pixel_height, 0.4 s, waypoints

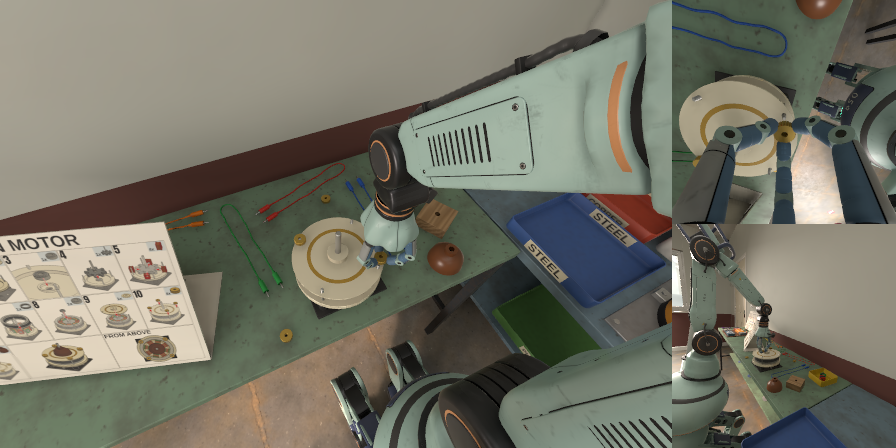R 87 483 265, 0 100 0, 13 0 -99, 20, tips 0 -16 147, 16 10 146, -16 9 147. Base. Head -25 55. Camera 623, 0 82 57, 100 0 0

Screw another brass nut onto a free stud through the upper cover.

R379259120500500500485t500509496i491494496m512491494 B500500500 E499500
